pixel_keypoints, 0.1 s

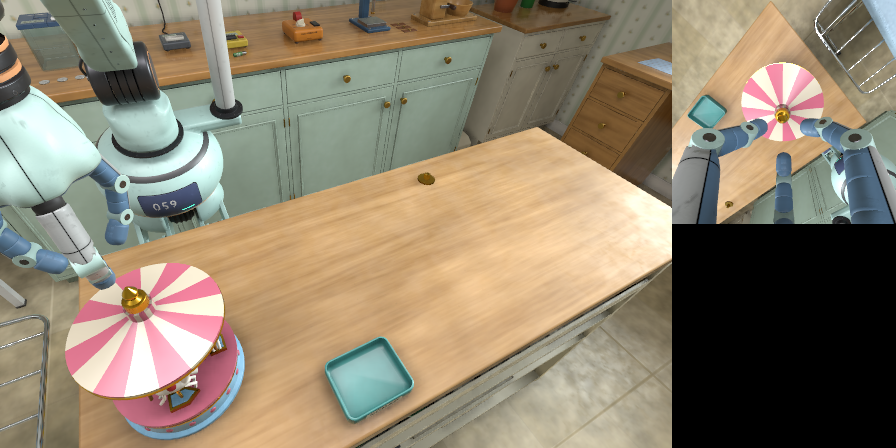R -224 28 320, -4 71 71, -68 -54 50, 41, tips 0 -29 147, 25 14 147, -25 14 147. Base. Camera 548, 3 -70 -71

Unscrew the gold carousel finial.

R176377513269580507245517513t500500500i500500500m500500500 B500500500
